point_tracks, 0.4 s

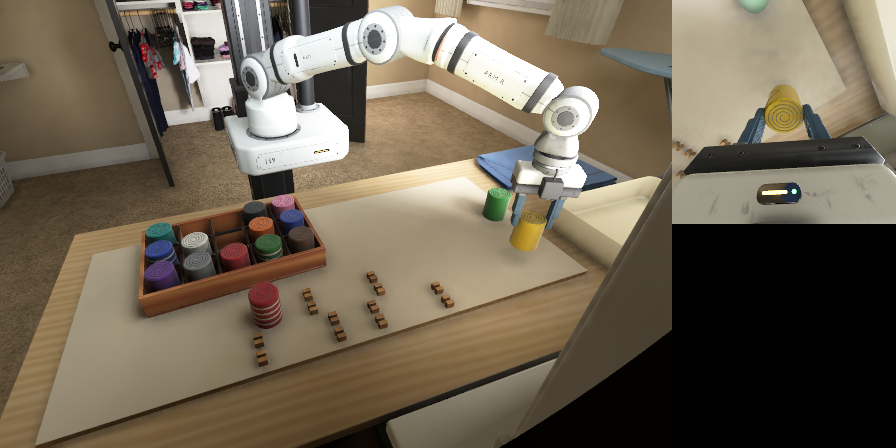R 399 -8 735, 3 80 59, 97 11 -20, 53. Base. Camera 559, -2 -80 -59
0: (549.5, 166.4, 0.664)
1: (511.6, 217.4, 0.742)
2: (550.2, 221.2, 0.728)
base: (0.000, 0.000, 0.000)

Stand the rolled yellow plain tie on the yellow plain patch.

0: (511.6, 133.2, 0.636)
1: (478.6, 189.9, 0.714)
2: (513.1, 192.8, 0.701)
